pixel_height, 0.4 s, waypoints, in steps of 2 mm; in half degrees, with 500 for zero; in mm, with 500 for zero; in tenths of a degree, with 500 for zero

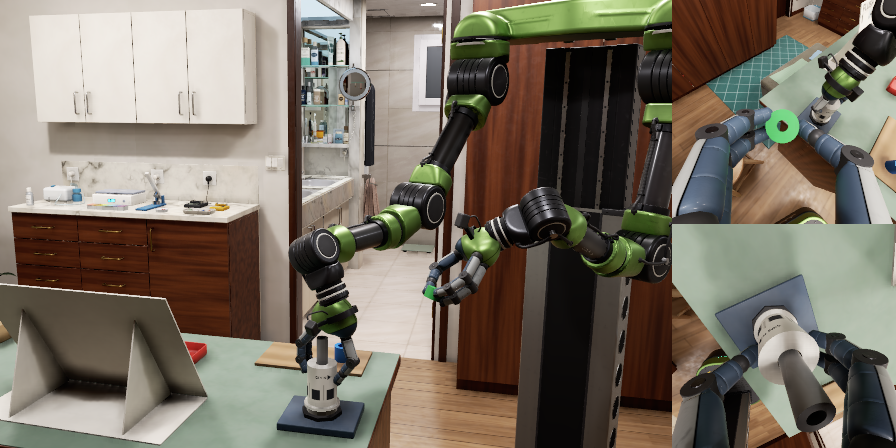R -22 496 1114, -19 98 10, -85 -21 48, 50, tips 0 -34 145, 12 34 146, -12 33 146. L 182 318 1053, -71 62 -35, -44 0 90, 24, tips 0 21 145, 12 -20 146, -12 -20 146. Base. Camera 1399, 0 18 98, 100 -1 0

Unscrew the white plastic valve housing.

R322369452500378499485t500530489i500475493m500475493 L435291541500500500485t500475490i500524489m500524489 B500500500
